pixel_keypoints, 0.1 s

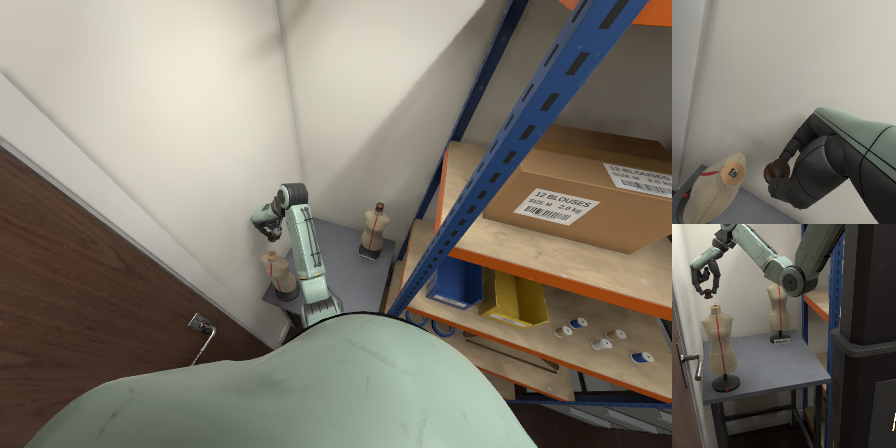R -241 37 831, 0 60 80, -93 -29 22, 14, tips 20 33 149, 20 78 150, 8 54 76, -13 51 68. Base. Head 21 52. Camera 1085, 0 -61 -79

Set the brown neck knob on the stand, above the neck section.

R425483495436515497432512493t502511498i501489497m500500500r500500500 B500500500
